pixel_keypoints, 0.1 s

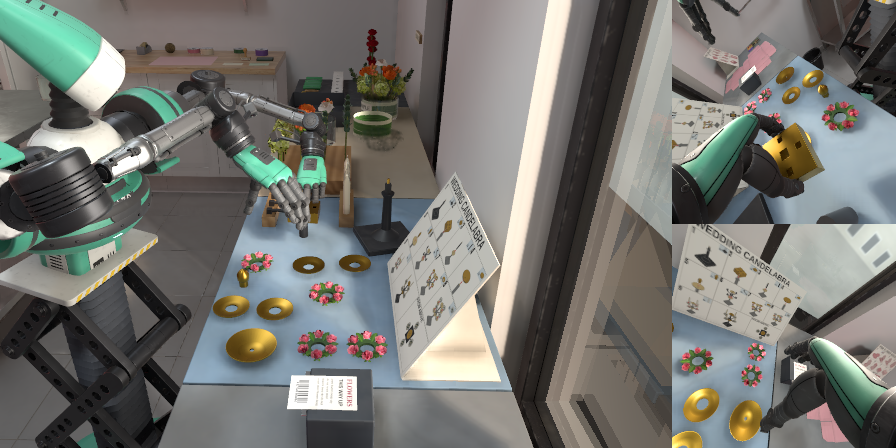R -113 -20 1006, -1 89 46, 94 16 -30, 96, tips 15 -12 123, 21 106 124, 4 106 125, -13 107 122, -28 104 102. L -81 -39 1392, -1 90 44, 7 -44 90, 72, tips 16 -3 125, 24 -90 125, 6 -90 125, -10 -43 56, -22 -42 51. Base. Camera 743, 1 -89 -46

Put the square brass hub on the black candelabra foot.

R437394500 L485394485485452482485470491t501472498i499514500m500513499r500500500l500500500 B500500500
